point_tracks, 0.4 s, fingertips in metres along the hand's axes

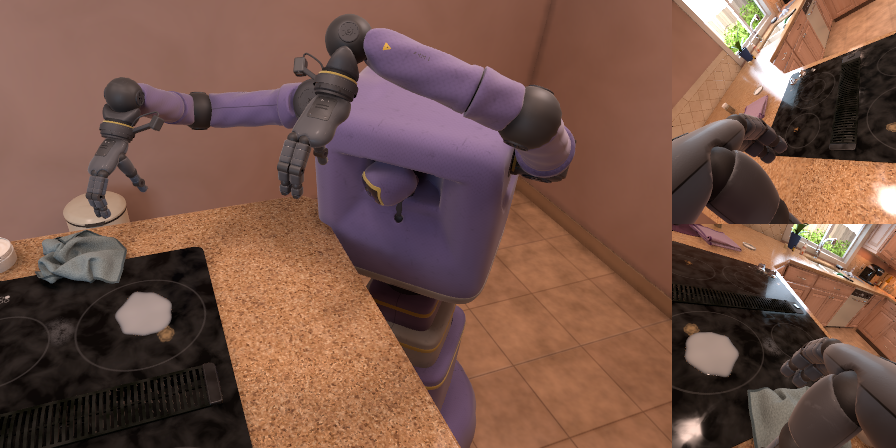R -424 -51 1054, 16 85 49, -50 50 -70, 83, tips 17 -11 104, 26 92 107, 7 92 107. L -43 -79 808, -3 81 58, 43 -51 74, 83, tips 17 11 104, 26 -92 107, 7 -92 107. Camera 732, 3 -81 -58
0: (98.9, 141.1, 0.995)
1: (141.5, 185.6, 1.090)
2: (100.9, 209.8, 1.018)
3 thumb: (0.017, -0.011, 0.104)
4 index: (0.026, 0.092, 0.107)
5 middle: (0.007, 0.092, 0.107)
10: (307.0, 95.8, 0.738)
11: (321.9, 156.7, 0.846)
12: (290.5, 186.5, 0.770)
13 thumb: (0.017, 0.011, 0.104)
14 index: (0.026, -0.092, 0.107)
15 middle: (0.007, -0.092, 0.107)

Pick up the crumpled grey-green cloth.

0: (91.7, 157.4, 0.976)
1: (134.5, 200.7, 1.074)
2: (93.1, 226.6, 1.001)
10: (307.0, 95.8, 0.738)
11: (321.9, 156.7, 0.845)
12: (290.4, 186.5, 0.769)
